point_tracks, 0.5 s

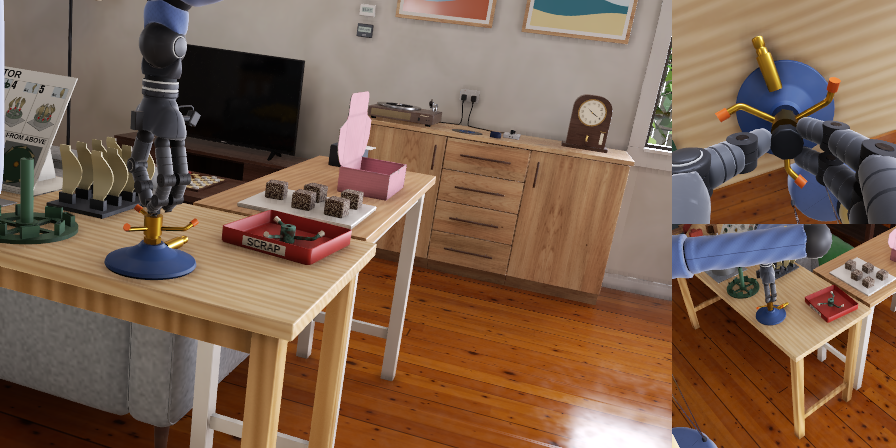R -320 -45 1187, -13 96 25, 74 26 -62, 21, tips 0 -22 176, 15 21 178, -15 21 177. Base. Camera 431, 12 -96 -26
0: (156.9, 129.5, 1.156)
1: (146.4, 194.7, 1.199)
2: (159.6, 200.2, 1.174)
3: (0.000, -0.022, 0.176)
4: (0.015, 0.021, 0.178)
5: (-0.015, 0.021, 0.177)
base: (0.000, 0.000, 0.000)

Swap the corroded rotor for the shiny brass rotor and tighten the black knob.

0: (159.0, 129.7, 1.157)
1: (157.5, 195.9, 1.200)
2: (152.2, 199.0, 1.176)
3: (0.000, -0.010, 0.172)
4: (0.015, 0.013, 0.175)
5: (-0.015, 0.013, 0.175)
